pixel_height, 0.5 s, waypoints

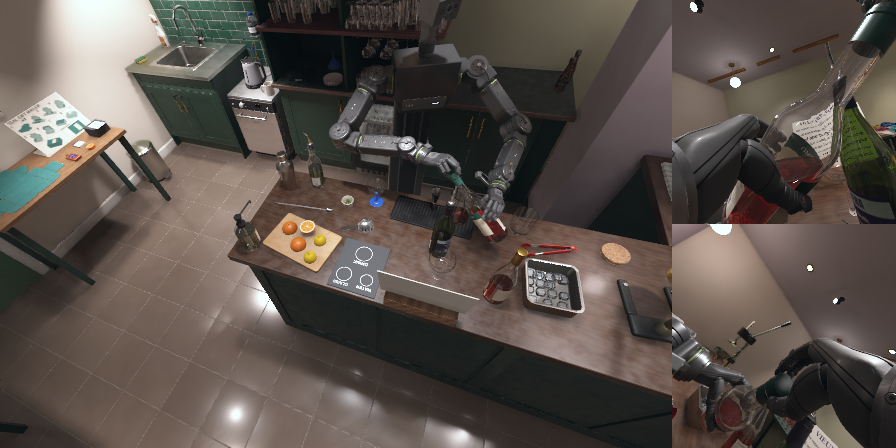R 343 823 835, 55 61 -57, 43 -80 -43, 26, tips 12 19 104, 20 56 105, 5 58 105, -9 36 47, -18 35 43. L 434 934 730, -60 59 -55, 0 68 73, 70, tips 12 5 104, 17 -82 106, 3 -74 107, -12 -74 103, -23 -79 90. Base. Camera 1141, -8 79 61, 99 10 0

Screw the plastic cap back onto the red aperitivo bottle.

R452175315553559443486t503513497i498494498m500493497r501499500l501499501 L479213209499500500485t503442490i500527501m500518496r500506500l500500500 B500500500
